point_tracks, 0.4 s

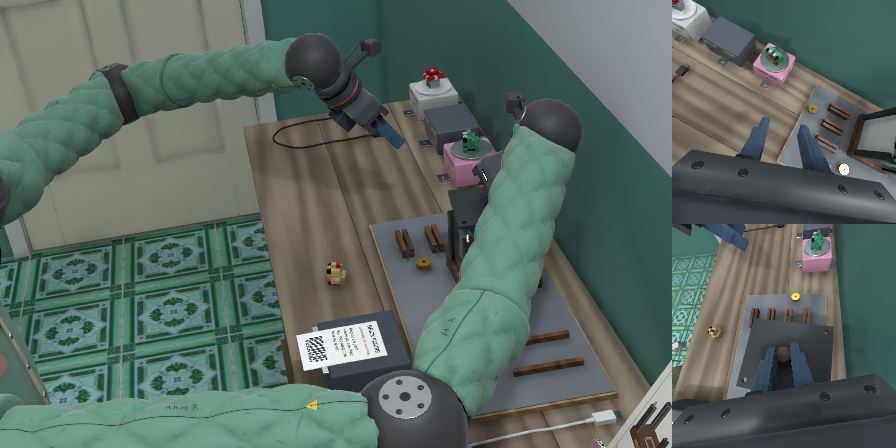R 236 -45 1479, -18 35 92, 91 -29 29, 18. L 90 -150 1673, 60 49 63, 44 45 -77, 40. Camera 1732, -9 -84 -54
0: (522.5, 159.6, 1.369)
1: (482.4, 196.4, 1.474)
2: (504.8, 189.2, 1.485)
10: (345.9, 93.2, 1.597)
11: (397.1, 140.7, 1.650)
12: (379.9, 127.0, 1.696)

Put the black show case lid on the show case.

0: (526.8, 162.1, 1.376)
1: (487.7, 199.0, 1.479)
2: (498.5, 194.5, 1.487)
10: (346.1, 93.2, 1.597)
11: (397.3, 140.7, 1.650)
12: (380.0, 127.1, 1.696)
